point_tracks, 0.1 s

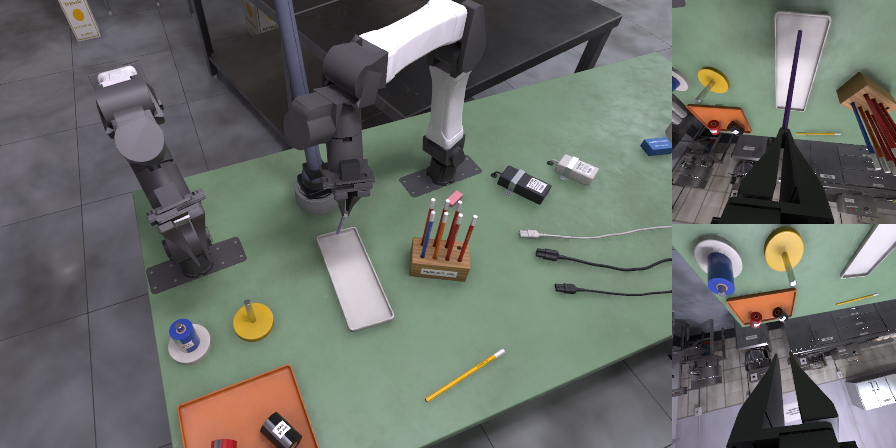R -209 52 717, 43 90 11, 86 -44 27, 15. L 15 -26 813, 7 91 42, 99 -13 11, 6. Camera 1620, -1 -62 -78
0: (164.5, 186.2, 0.704)
1: (190.1, 261.3, 0.712)
2: (210.9, 251.1, 0.721)
10: (339.1, 141.7, 0.763)
11: (350.9, 207.4, 0.814)
12: (336.4, 209.3, 0.811)

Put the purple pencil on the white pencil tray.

0: (164.5, 186.2, 0.704)
1: (189.9, 261.3, 0.712)
2: (210.8, 251.1, 0.721)
10: (338.8, 142.2, 0.763)
11: (349.0, 207.9, 0.815)
12: (337.9, 209.3, 0.813)
